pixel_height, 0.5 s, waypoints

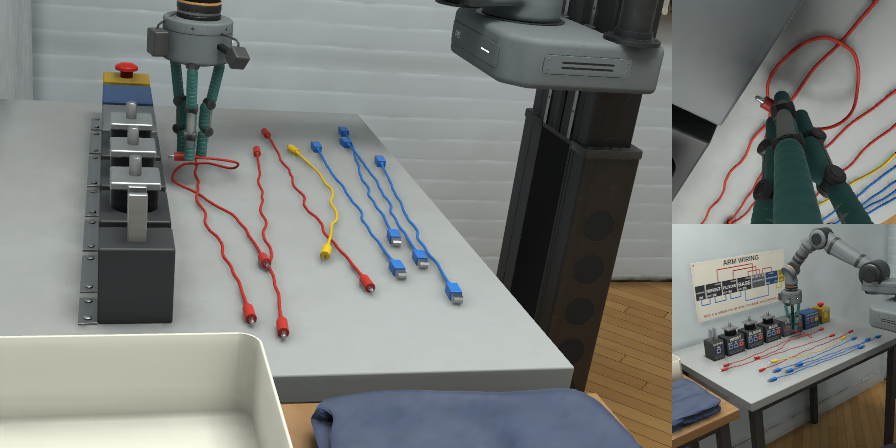R -174 437 1341, -1 100 0, -1 0 100, 18. Base. Camera 495, 4 37 93, 99 -10 0

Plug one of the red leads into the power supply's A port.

R182148057500500500495
